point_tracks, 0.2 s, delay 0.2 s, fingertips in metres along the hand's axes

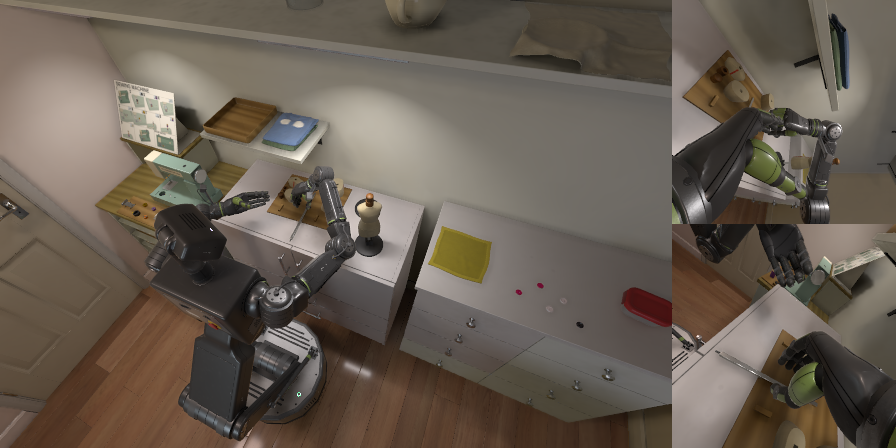R -147 -79 1364, 2 64 77, -93 -26 24, 31, tips 15 24 124, 21 69 125, 4 70 125, -12 71 122, -27 73 109. L -305 -94 1232, 94 5 -33, -31 49 -82, 96, tips 15 12 123, 21 -106 124, 4 -106 125, -13 -107 122, -28 -104 102. Base. Camera 1147, -7 -60 -80
0: (298.4, 184.6, 1.272)
1: (306.7, 206.2, 1.358)
2: (296.1, 203.3, 1.370)
3 thumb: (0.015, 0.024, 0.124)
4 index: (0.021, 0.069, 0.125)
5 middle: (0.004, 0.070, 0.125)
6 ring: (-0.012, 0.071, 0.122)
7 little: (-0.027, 0.073, 0.109)
10: (232.1, 198.6, 1.271)
11: (249.8, 205.8, 1.185)
12: (264.8, 193.1, 1.280)
13 thumb: (0.015, 0.012, 0.123)
14 index: (0.021, -0.106, 0.124)
15 middle: (0.004, -0.106, 0.125)
16 ring: (-0.013, -0.107, 0.122)
17 little: (-0.028, -0.104, 0.102)
base: (0.000, 0.000, 0.000)

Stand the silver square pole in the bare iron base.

0: (295.0, 186.8, 1.316)
1: (305.4, 205.2, 1.409)
2: (294.6, 204.4, 1.417)
4 index: (0.021, 0.070, 0.125)
7 little: (-0.027, 0.072, 0.109)
10: (232.1, 198.5, 1.272)
11: (249.7, 205.8, 1.185)
12: (264.7, 193.1, 1.280)
